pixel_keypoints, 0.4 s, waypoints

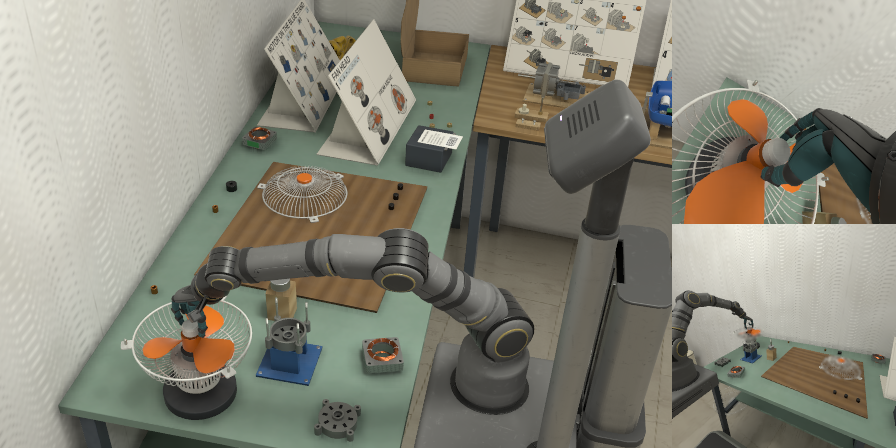R -280 198 1622, 2 81 58, -78 -35 52, 27, tips 13 12 105, 13 66 105, 5 37 57. Base. Camera 1297, -1 -81 -59

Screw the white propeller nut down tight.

R348579499368647509343653489t500500500i499500500m500500505 B500500500
